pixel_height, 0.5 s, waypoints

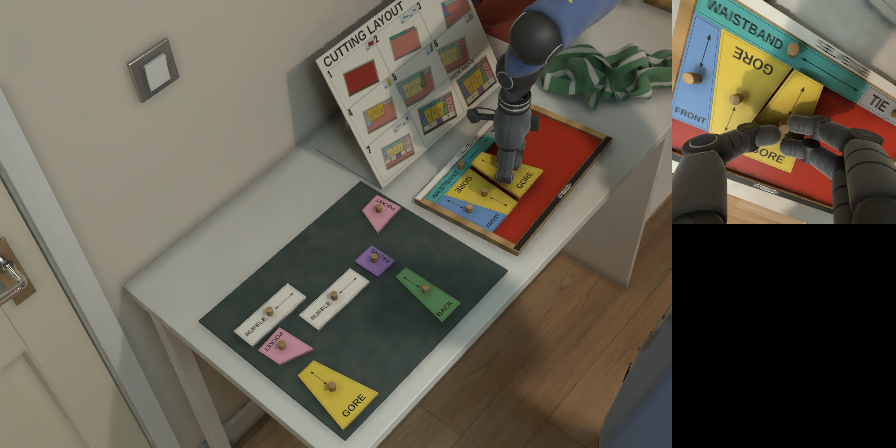R 227 1279 1218, -1 100 4, 27 -4 96, 2, tips 0 -15 158, 15 13 160, -15 6 158. Camera 1313, -7 76 65, 100 9 0

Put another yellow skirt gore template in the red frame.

R505172020500500500498t500504497i500494497m500500500
